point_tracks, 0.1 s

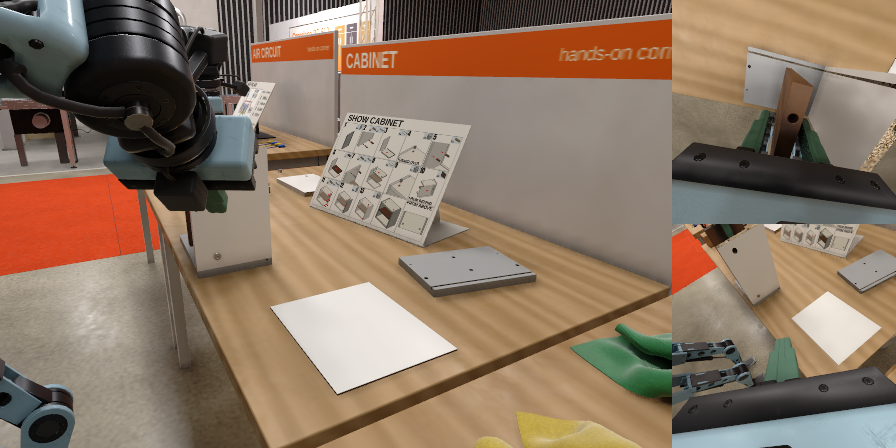R -126 -25 453, -1 35 94, 100 1 0, 0. L -258 -136 883, 1 94 34, 46 30 -84, 40. Base. Camera 1139, 1 -94 -33
0: (176.3, 137.9, 0.341)
1: (205.2, 199.0, 0.453)
2: (224.3, 199.2, 0.453)
10: (202.5, 95.5, 0.842)
11: (212.2, 159.2, 0.858)
12: (205.8, 154.2, 0.908)
base: (0.000, 0.000, 0.000)

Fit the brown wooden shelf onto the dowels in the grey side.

0: (176.3, 138.1, 0.341)
1: (205.2, 199.2, 0.453)
2: (224.3, 199.4, 0.453)
10: (201.5, 84.8, 0.836)
11: (211.4, 149.1, 0.851)
12: (205.0, 144.7, 0.901)
